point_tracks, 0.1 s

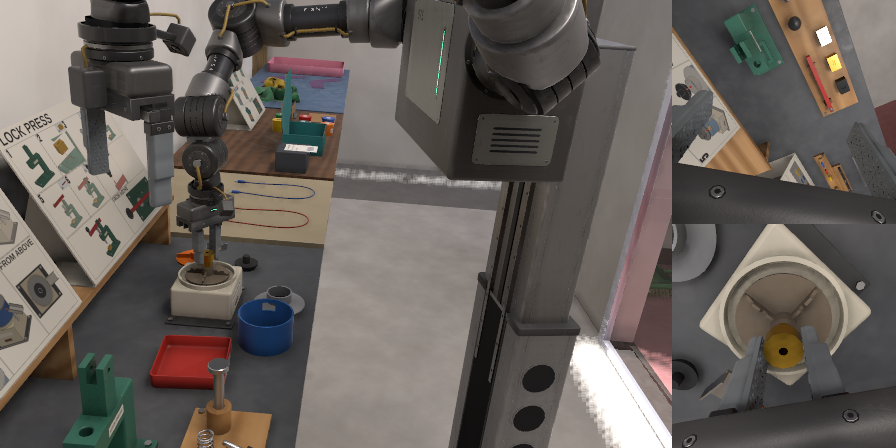R -264 62 1259, -7 92 39, -63 26 -73, 29. L -215 -48 635, -7 92 39, 73 31 -60, 110. Base. Camera 685, 7 -92 -39
0: (205.1, 198.7, 1.212)
1: (215.0, 249.9, 1.277)
2: (196.3, 257.0, 1.241)
10: (118.6, 57.0, 0.588)
11: (162.2, 193.8, 0.595)
12: (95.1, 160.6, 0.674)
base: (0.000, 0.000, 0.000)

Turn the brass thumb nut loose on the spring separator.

0: (204.5, 199.1, 1.210)
1: (213.2, 250.6, 1.273)
2: (197.2, 257.1, 1.241)
10: (118.2, 57.2, 0.588)
11: (161.9, 194.1, 0.595)
12: (94.9, 160.8, 0.674)
